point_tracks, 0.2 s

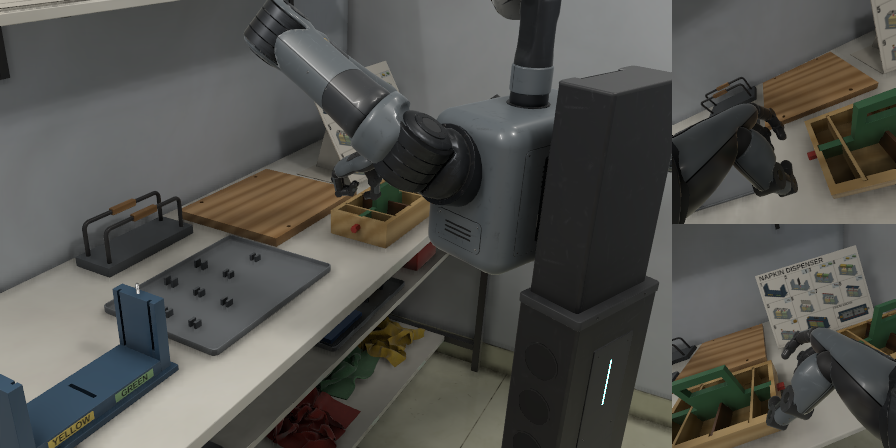R 262 -176 1773, -69 72 -7, -47 -37 80, 39, tips 17 9 116, 27 84 117, 6 44 75, -13 40 66. L 46 -58 1542, 10 81 57, 92 14 -36, 18, tips 17 -22 108, 26 -71 109, 6 -44 75, -13 -40 67. Base. Camera 708, 1 -91 -41
0: (471.8, 119.0, 1.781)
1: (446.5, 156.3, 1.749)
2: (432.8, 149.6, 1.796)
3: (0.017, 0.009, 0.116)
4: (0.027, 0.084, 0.117)
5: (0.006, 0.044, 0.075)
6: (-0.013, 0.040, 0.066)
10: (351.1, 148.5, 1.473)
11: (364.2, 197.6, 1.535)
12: (347.9, 195.4, 1.549)
13: (0.017, -0.022, 0.108)
14: (0.026, -0.071, 0.109)
15: (0.006, -0.044, 0.075)
16: (-0.013, -0.040, 0.067)
base: (0.000, 0.000, 0.000)

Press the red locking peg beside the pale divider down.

0: (471.8, 119.0, 1.781)
1: (446.4, 156.3, 1.749)
2: (432.7, 149.6, 1.796)
5: (0.006, 0.044, 0.074)
10: (351.2, 126.6, 1.455)
11: (366.0, 177.5, 1.515)
12: (346.9, 175.3, 1.531)
13: (0.017, -0.018, 0.108)
14: (0.026, -0.075, 0.109)
15: (0.006, -0.044, 0.074)
16: (-0.013, -0.040, 0.066)
base: (0.000, 0.000, 0.001)
